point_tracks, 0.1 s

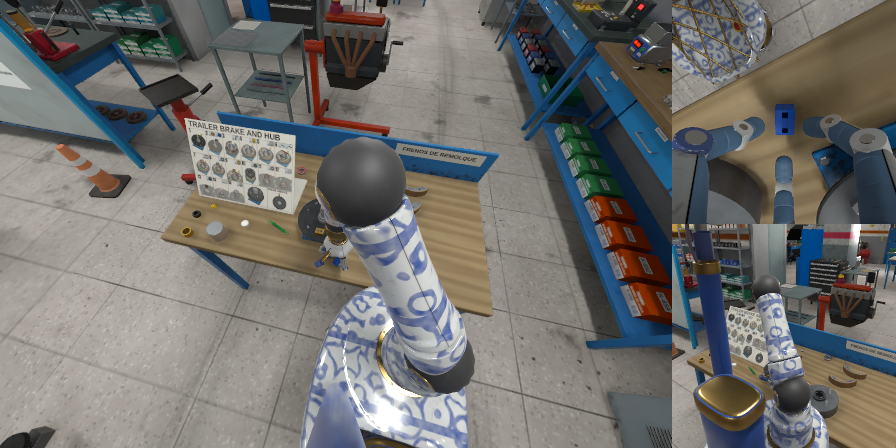R 9 115 786, 1 52 86, -35 -80 49, 41, tips 0 -29 146, 25 14 146, -25 14 146. Base. Head 14 59. Camera 1598, 0 -52 -85
0: (337.5, 240.5, 0.683)
1: (340.6, 263.6, 0.771)
2: (334.4, 248.4, 0.801)
3: (0.000, -0.029, 0.146)
4: (0.025, 0.014, 0.146)
5: (-0.025, 0.014, 0.146)
base: (0.000, 0.000, 0.000)
head: (0.248, 1.023)

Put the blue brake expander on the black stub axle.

0: (337.3, 241.8, 0.688)
1: (340.4, 264.6, 0.776)
2: (334.2, 249.4, 0.806)
